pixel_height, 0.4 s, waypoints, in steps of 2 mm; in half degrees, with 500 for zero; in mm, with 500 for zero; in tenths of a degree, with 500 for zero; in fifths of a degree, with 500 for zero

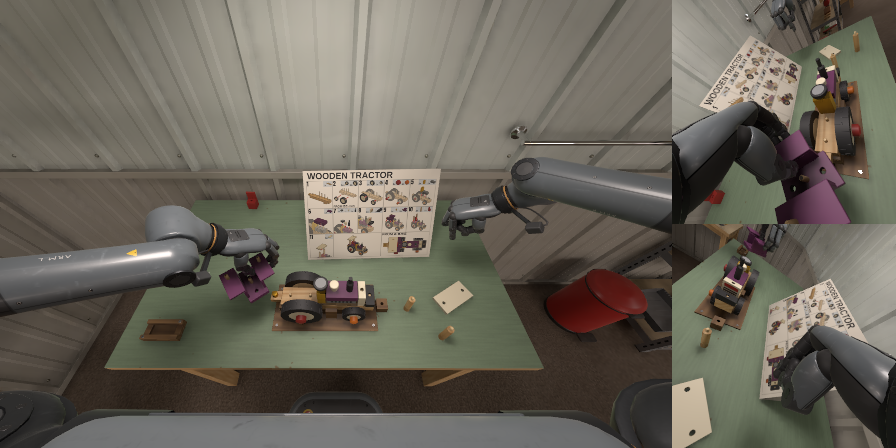R 323 513 395, 0 100 0, -94 0 34, 0, tips 24 44 81, 23 47 124, 6 44 75, -13 40 67. L -185 512 295, 1 100 -2, -80 -1 -60, 32, tips 17 -23 124, 26 -71 125, 6 -71 124, -13 -42 57. Base. Head 0 50. Camera 1527, 0 77 64, 100 0 0

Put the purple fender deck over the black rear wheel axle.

R453233507t501499500i500499500m500500500r500499500 L271264506500465500485t502482496i499508498m500508498r500499500 B500500500 E500504
